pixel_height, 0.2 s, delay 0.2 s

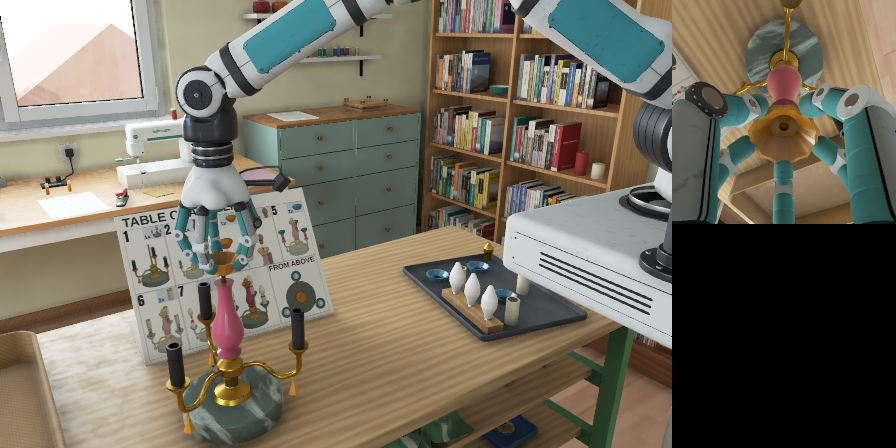R -180 339 789, 0 100 0, -76 0 -65, 50, tips 0 -34 146, 32 -11 146, 19 27 146, -20 26 146, -32 -11 146. Base. Camera 628, 0 34 94, 100 1 0

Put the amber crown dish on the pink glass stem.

R220261281500500500485t500515494i479507491m490481491r511482491l521504491 B500500500
